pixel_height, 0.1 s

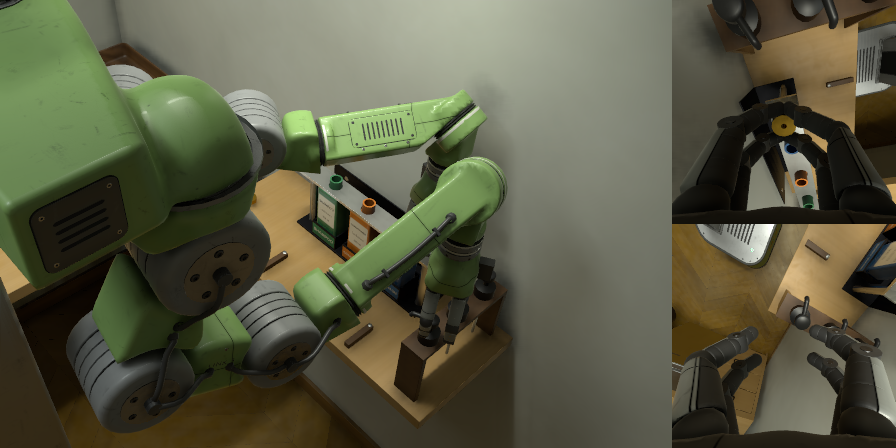R 199 861 679, 0 100 0, 29 0 96, 56, tips 18 -36 146, 18 36 146, -18 36 146, -18 -36 146. L 208 906 881, 0 100 0, -88 0 -47, 0, tips 19 5 145, 18 -6 145, -18 -5 145, -18 6 145. Base. Camera 1089, 3 71 71, 100 -5 0

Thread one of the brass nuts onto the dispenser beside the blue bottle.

R441313229t500500500i500500500m500500500r500500500 L430238180t500490495i500516492m500515492r500485492 B500500500
